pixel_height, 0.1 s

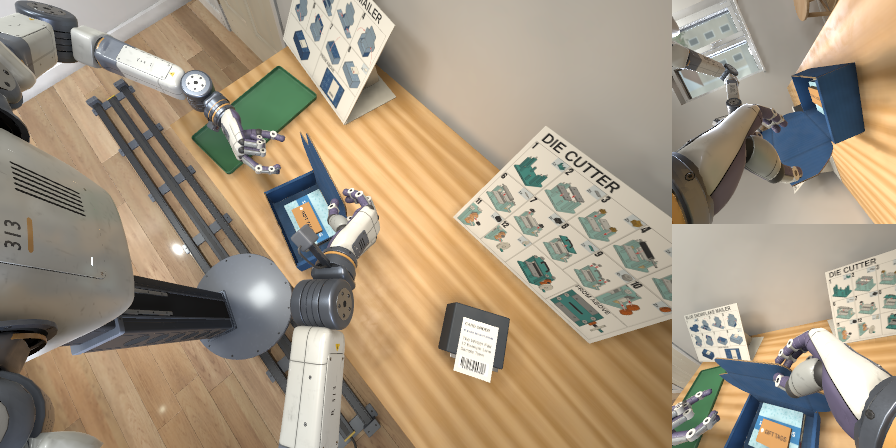R -25 540 221, -34 57 74, 90 -1 43, 12, tips 15 35 124, 24 62 126, 6 61 125, -10 40 66, -21 39 59. L -187 634 391, 93 35 -7, 8 0 100, 69, tips 15 -7 125, 23 -92 126, 6 -89 125, -10 -40 66, -21 -39 59. Base. Camera 798, -6 95 31, 100 7 0

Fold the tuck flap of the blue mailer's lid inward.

R341200257500500500493t500503501i500494500m500497501r500500501l500500500 L276152164500500500507t500506500i500499500m500496500r500500501l500500501
